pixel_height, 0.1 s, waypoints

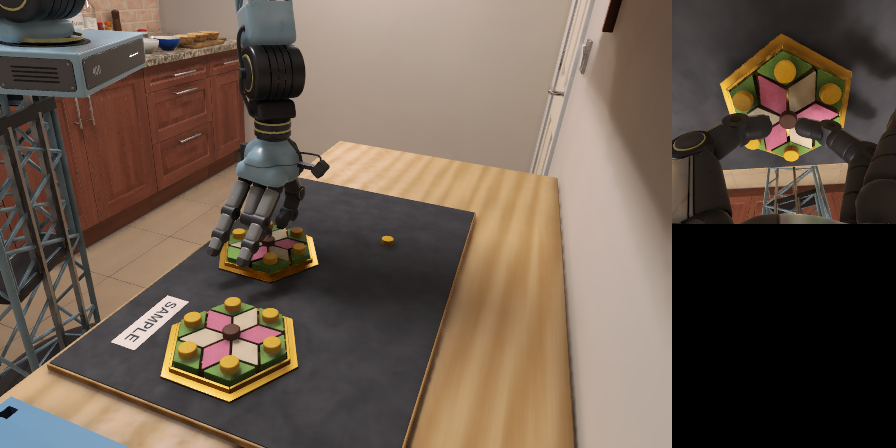R -90 418 775, 0 100 0, -49 0 -87, 24, tips 0 -25 158, 30 124 158, 0 22 160, -30 123 159. Camera 478, 2 46 89, 100 -5 0

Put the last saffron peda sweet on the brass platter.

R325222068500499500500t500501500i500501499m500499500r500502498
